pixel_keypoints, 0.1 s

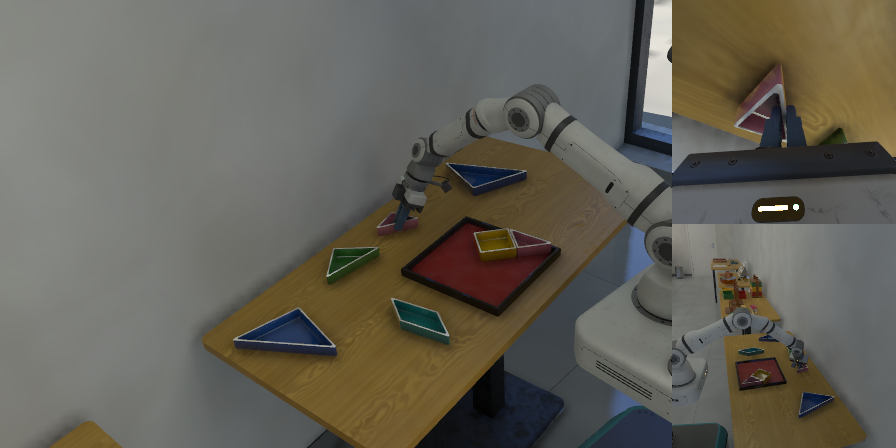R 170 1 1990, -31 84 44, 20 51 -83, 6. Base. Camera 1127, -14 -83 -54

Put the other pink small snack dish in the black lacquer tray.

R576440498559494497561499500 B500500500
